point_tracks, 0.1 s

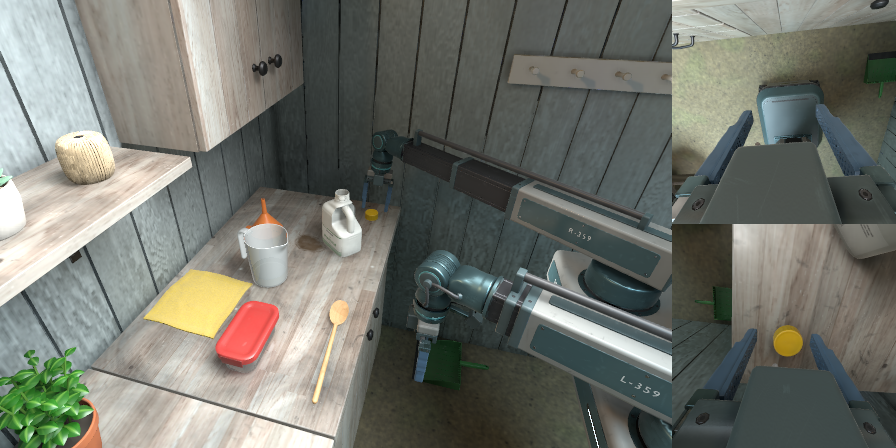R 136 -61 1363, -9 85 52, -97 -18 14, 68. L 183 287 838, -1 84 55, 27 -52 81, 80. Camera 1632, 0 -83 -55
0: (378.9, 173.7, 1.301)
1: (386.4, 207.5, 1.357)
2: (361.6, 203.1, 1.369)
10: (428.0, 317.7, 0.772)
11: (422.6, 339.4, 0.878)
12: (417.9, 376.9, 0.797)

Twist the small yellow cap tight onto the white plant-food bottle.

0: (374.0, 171.7, 1.315)
1: (384.1, 203.6, 1.376)
2: (359.2, 201.6, 1.385)
10: (428.1, 317.8, 0.772)
11: (422.7, 339.4, 0.878)
12: (418.1, 377.0, 0.797)
